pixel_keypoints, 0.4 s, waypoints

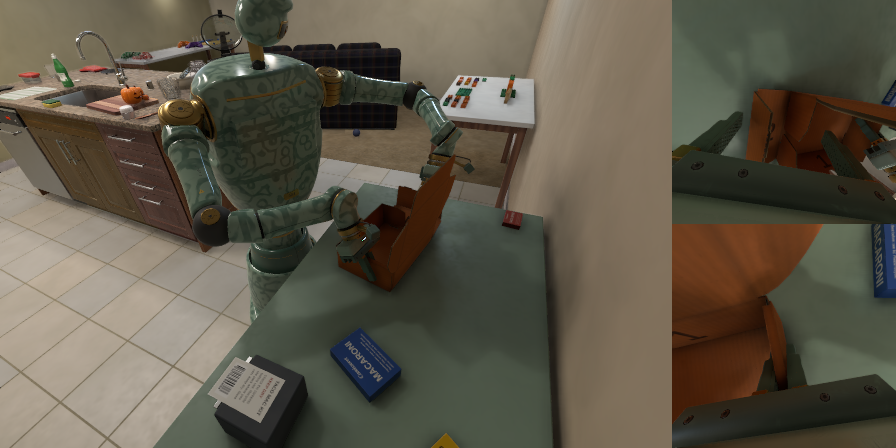R 98 131 824, 43 86 28, -61 50 -62, 9. L 282 -55 969, -18 95 23, -58 9 -81, 110. Base. Camera 638, -5 -80 -60

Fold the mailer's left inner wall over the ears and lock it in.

R517519508538574499534580506 L596428508578488508593484507 B500500500
